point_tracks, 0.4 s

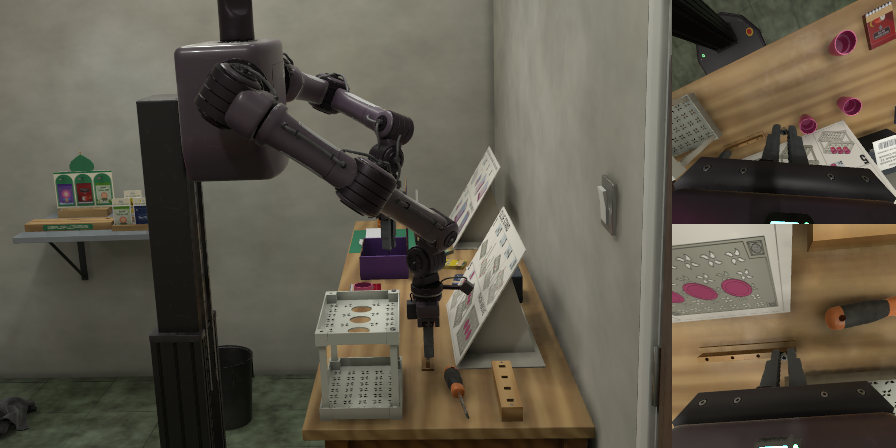R 203 277 2000, 5 97 23, -7 24 -97, 10. L 128 47 2209, 5 97 24, 54 -22 81, 10. Base. Camera 787, -5 -97 -23
0: (426.3, 297.1, 1.972)
1: (427.7, 346.8, 2.014)
2: (428.1, 351.8, 1.985)
10: (386.2, 193.9, 2.181)
11: (391.0, 241.0, 2.221)
12: (384.9, 243.9, 2.197)
base: (0.000, 0.000, 0.000)

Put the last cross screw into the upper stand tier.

0: (428.5, 275.3, 1.943)
1: (429.9, 327.0, 1.980)
2: (430.2, 330.2, 1.961)
10: (386.2, 193.9, 2.181)
11: (389.9, 241.5, 2.217)
12: (385.8, 243.5, 2.201)
